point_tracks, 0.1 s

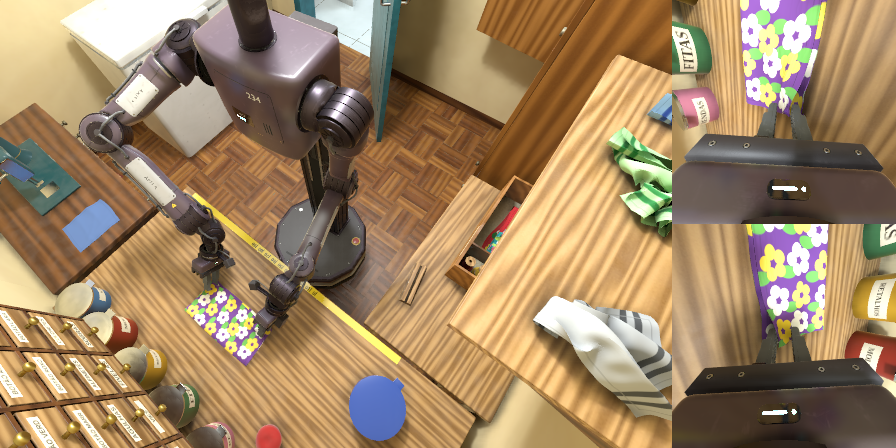R -413 200 1039, -20 84 50, -50 35 -80, 20. L -222 328 972, -39 73 56, 49 -35 80, 20. Base. Camera 1879, -4 -41 -91
0: (210.4, 254.7, 0.980)
1: (215.0, 280.5, 1.055)
2: (205.2, 286.5, 1.023)
10: (274.4, 306.4, 0.905)
11: (267.7, 325.1, 0.988)
12: (259.0, 333.0, 0.956)
base: (0.000, 0.000, 0.000)

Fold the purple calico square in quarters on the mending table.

0: (210.5, 254.5, 0.979)
1: (215.2, 280.2, 1.055)
2: (205.4, 286.3, 1.023)
10: (274.5, 306.4, 0.904)
11: (267.9, 324.8, 0.988)
12: (259.2, 332.8, 0.956)
